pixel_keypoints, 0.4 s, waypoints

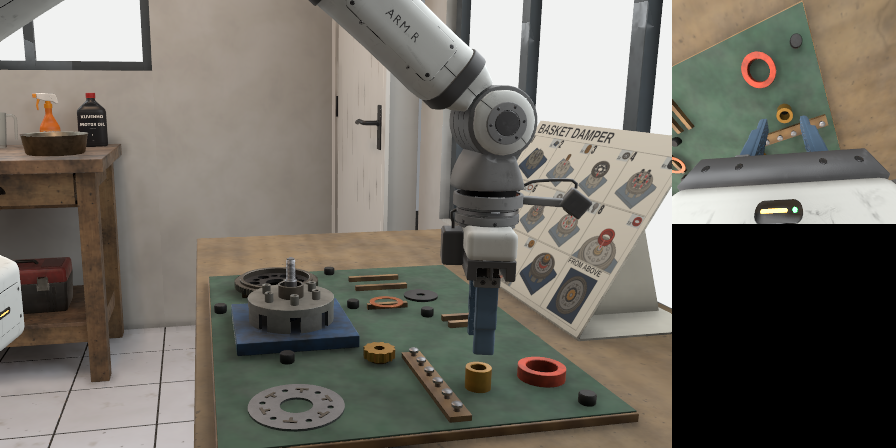R 154 116 721, -1 98 20, -9 20 -98, 45. Base. Camera 1155, 0 -98 -21

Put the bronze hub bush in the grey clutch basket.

R646542507638686507645723507 B500500500
